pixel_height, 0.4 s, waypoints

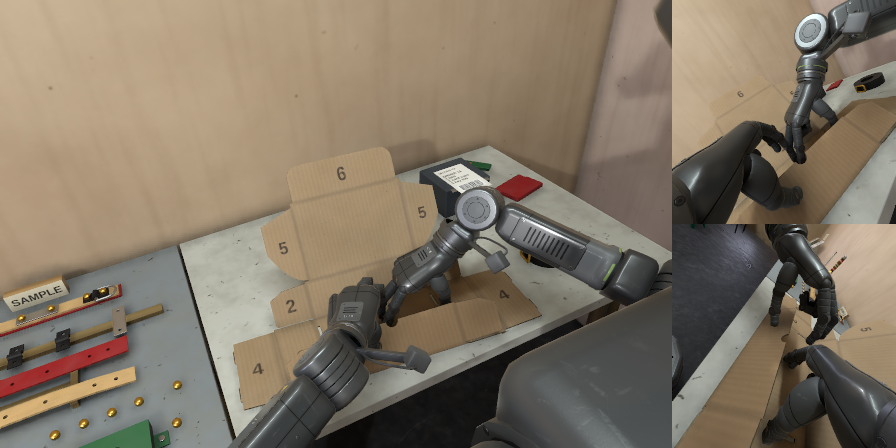R 81 642 610, -4 100 1, -97 -4 -22, 96, tips 12 -9 122, 24 106 124, 7 102 126, -10 40 66, -21 39 60. L 9 596 552, 19 86 48, -9 50 -86, 61, tips 16 -10 124, 23 -85 125, 6 -85 125, -10 -40 66, -21 -39 60. Base. Camera 658, -6 58 81, 100 10 0

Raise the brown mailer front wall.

R417318002499500495500t501501500i500500500m500509500r500500500l500500500 L375322059502500499502t500502500i500501500m500501500r500500499l500500500 B500500500
